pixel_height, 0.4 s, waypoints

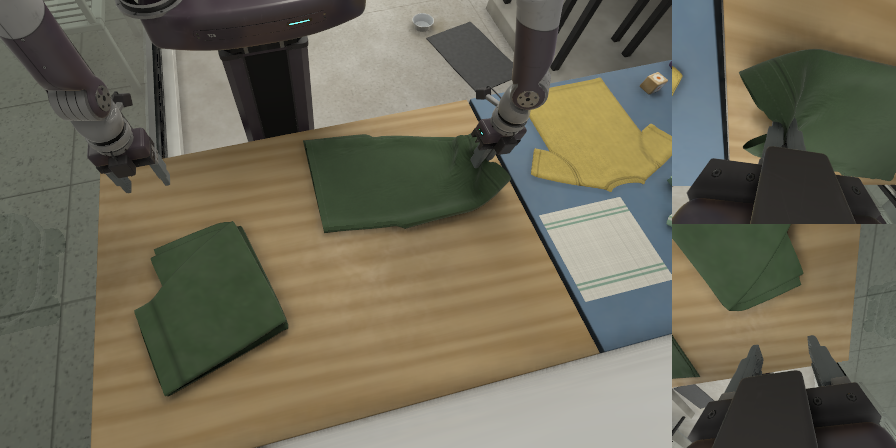R -385 656 427, -1 100 0, -97 -1 -24, 65. L 340 770 556, -12 99 -3, -96 -12 -23, 8. Base. Camera 841, -1 89 45, 100 1 0

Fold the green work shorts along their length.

R145180185 L475154098501500497496 B500500500
